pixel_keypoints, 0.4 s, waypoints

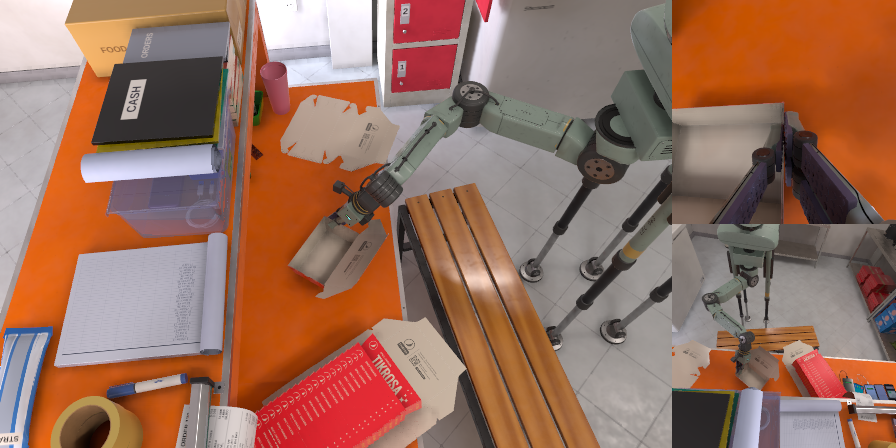R -4 -4 1387, -48 32 81, 54 -63 57, 0. Camera 1230, -6 -52 -85

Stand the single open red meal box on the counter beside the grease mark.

R520474501495503498501491504
